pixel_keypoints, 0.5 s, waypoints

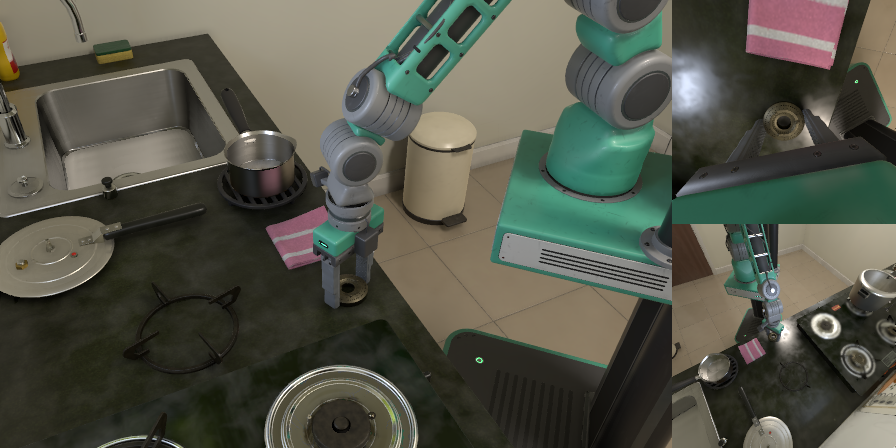R 19 102 1001, 0 77 64, 68 -47 57, 65. Camera 736, 0 -77 -64

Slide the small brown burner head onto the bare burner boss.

R512461413493573421526536419
